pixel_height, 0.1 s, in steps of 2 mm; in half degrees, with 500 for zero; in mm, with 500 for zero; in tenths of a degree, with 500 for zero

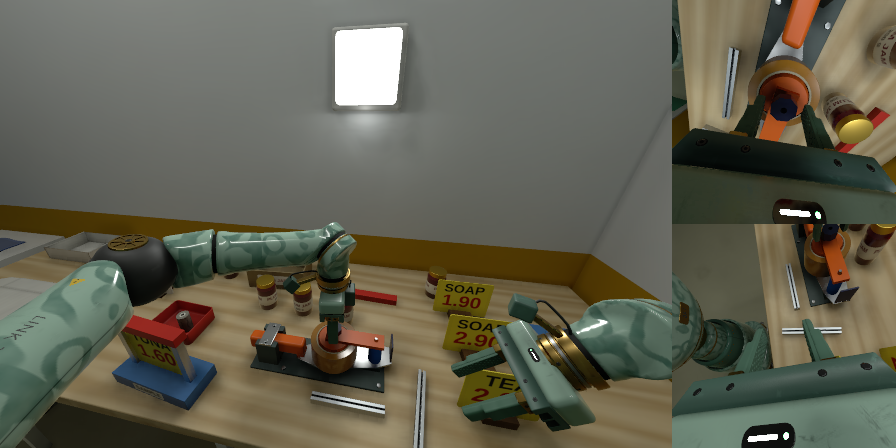R 195 369 212, -69 71 14, 18 -1 98, 50. L -4 432 380, 1 100 0, 5 0 100, 50. Base. Camera 1359, 0 42 91, 100 0 0

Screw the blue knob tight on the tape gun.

R466388495 L333326463500489500500 B500500500
